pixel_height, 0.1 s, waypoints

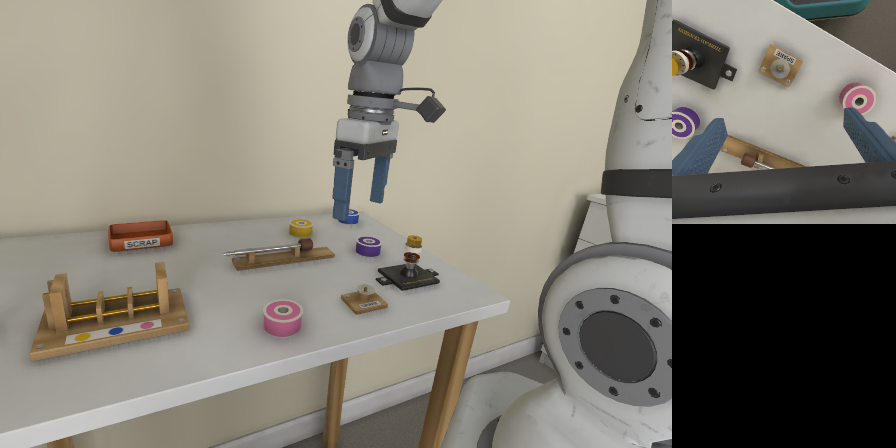R 52 156 541, 0 100 0, -51 0 -86, 110. Base. Camera 324, 3 34 94, 100 -9 0

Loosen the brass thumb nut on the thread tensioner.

R379190183500569500500 B500500501
